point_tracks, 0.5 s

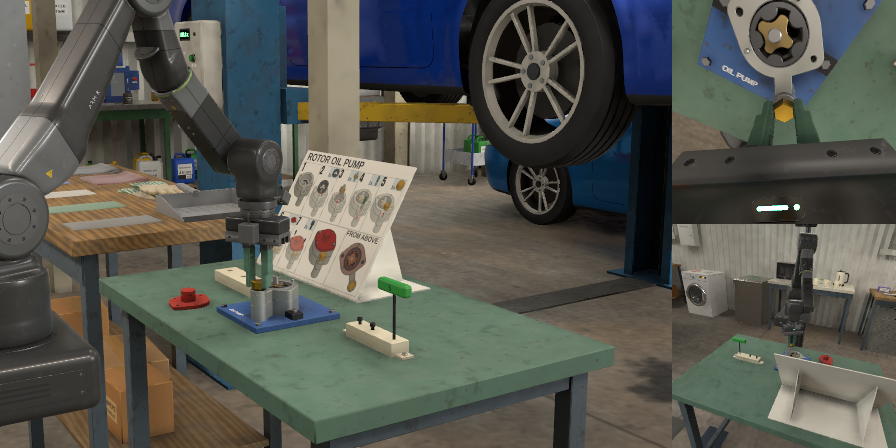R -143 104 1669, 0 98 19, 92 8 -39, 21. Base. Camera 1298, -1 -98 -19
0: (256.5, 215.5, 1.646)
1: (247.7, 278.4, 1.677)
2: (267.4, 280.6, 1.661)
base: (0.000, 0.000, 0.000)

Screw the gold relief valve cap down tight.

0: (256.7, 215.3, 1.646)
1: (245.8, 278.1, 1.679)
2: (270.8, 280.7, 1.659)
